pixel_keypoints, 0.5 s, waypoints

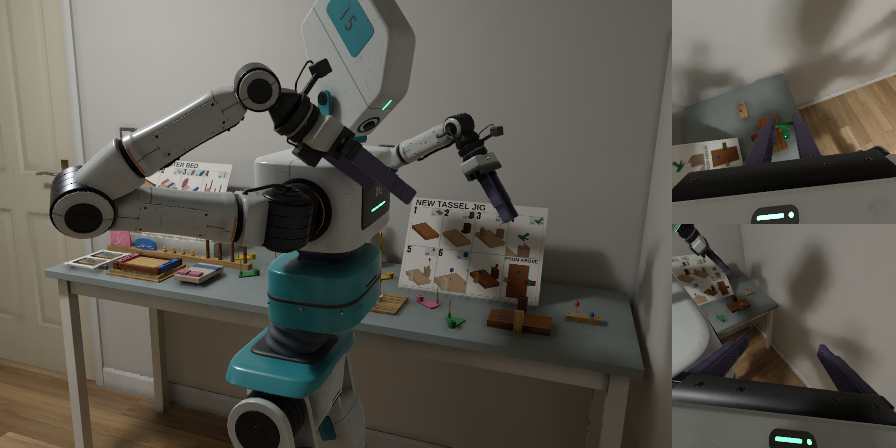R 79 -59 949, 74 53 42, 37 20 -91, 128. L 432 -21 1475, 46 88 -12, -57 18 -80, 31. Base. Camera 1435, 1 -97 -24

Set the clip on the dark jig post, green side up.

L666461547671526548684524530 B500500500
